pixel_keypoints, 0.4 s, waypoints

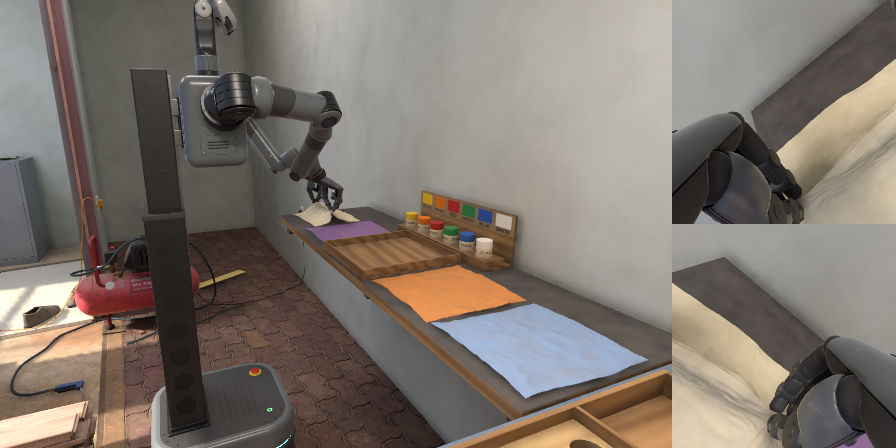R -16 -67 1684, 2 97 24, 93 -11 36, 0, tips 19 41 122, 24 56 123, 6 48 125, -14 43 56. L -85 -108 1848, 3 97 25, -93 12 -36, 0, tips 17 -32 123, 24 -47 124, 6 -45 123, -14 -43 56. Base. Camera 1218, -1 -97 -25

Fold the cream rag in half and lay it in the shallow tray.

R494427498t500509497i500497499m500492496r500500500 L479419499t501484495i499507497m500506496r500500500 B500500500
